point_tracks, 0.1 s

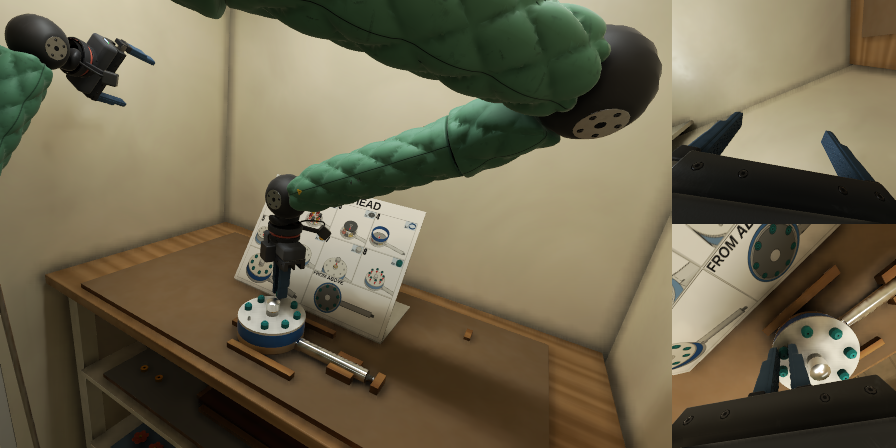R -120 142 786, -12 94 32, 53 33 -78, 14. L -463 -327 836, 25 -6 97, -67 71 22, 110. Base. Camera 486, 12 -94 -32
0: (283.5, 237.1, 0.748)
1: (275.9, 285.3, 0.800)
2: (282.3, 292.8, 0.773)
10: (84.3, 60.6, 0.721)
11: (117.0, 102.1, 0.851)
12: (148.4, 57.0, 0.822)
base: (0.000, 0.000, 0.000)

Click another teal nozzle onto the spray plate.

0: (283.5, 239.0, 0.748)
1: (277.2, 288.5, 0.794)
2: (281.0, 293.0, 0.779)
10: (84.3, 60.4, 0.720)
11: (116.9, 102.0, 0.850)
12: (148.3, 56.9, 0.822)
